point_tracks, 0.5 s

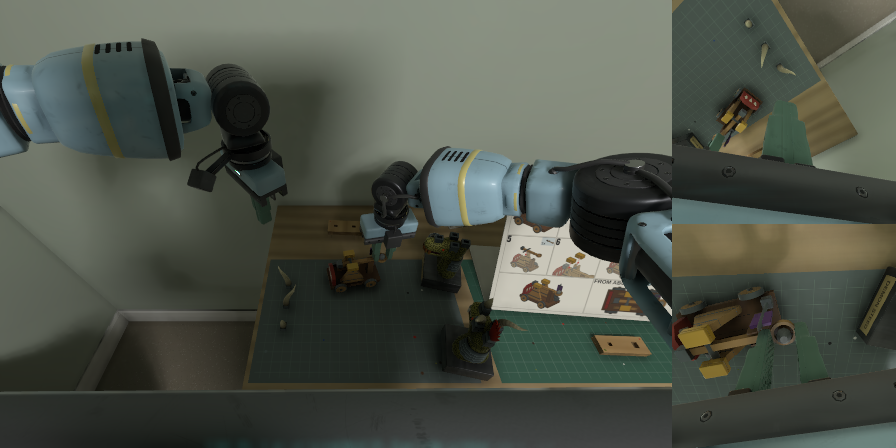R 109 71 702, -1 68 73, 98 -14 13, 22. L -129 -15 533, -1 69 73, -66 -55 51, 0. Base. Camera 643, 0 -68 -73
0: (388.4, 217.8, 0.614)
1: (372.9, 254.5, 0.699)
2: (389.9, 251.8, 0.705)
10: (249.5, 157.5, 0.445)
11: (259.9, 211.4, 0.538)
12: (266.0, 217.4, 0.528)
base: (0.000, 0.000, 0.000)

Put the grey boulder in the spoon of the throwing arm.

0: (388.8, 214.0, 0.605)
1: (373.0, 251.7, 0.690)
2: (390.3, 249.0, 0.696)
10: (249.5, 157.5, 0.445)
11: (259.9, 211.3, 0.538)
12: (266.0, 217.4, 0.528)
